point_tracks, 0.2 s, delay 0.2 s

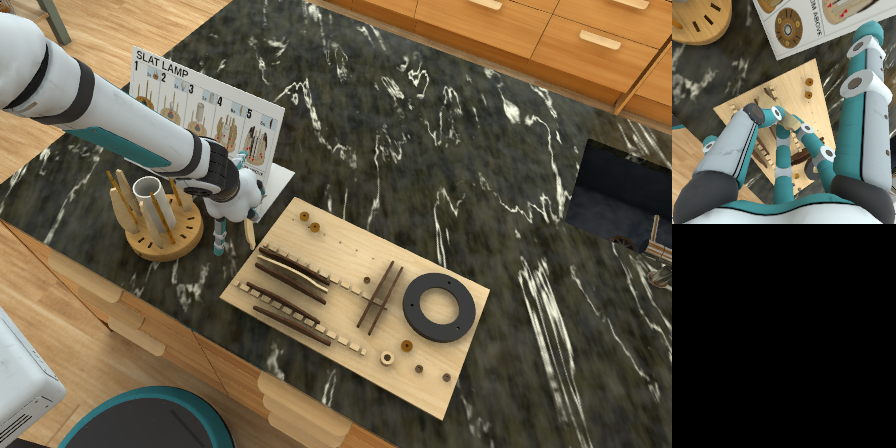R -178 -35 892, 7 19 98, 97 20 -11, 4, tips 0 -11 147, 102 -33 139, 7 7 147, -6 6 148, -98 -32 141. Base. Camera 954, 7 -55 -83
0: (227.8, 189.7, 0.774)
1: (240.2, 204.3, 0.893)
2: (251.7, 206.6, 0.890)
3: (0.000, -0.011, 0.147)
4: (0.102, -0.033, 0.139)
5: (0.007, 0.007, 0.147)
6: (-0.006, 0.006, 0.148)
7: (-0.098, -0.032, 0.141)
base: (0.000, 0.000, 0.000)

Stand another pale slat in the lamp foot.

0: (211.5, 188.0, 0.775)
1: (212.0, 204.7, 0.889)
2: (221.9, 201.8, 0.894)
3: (0.000, -0.006, 0.144)
5: (0.002, 0.003, 0.144)
6: (0.000, 0.001, 0.144)
7: (-0.103, -0.033, 0.138)
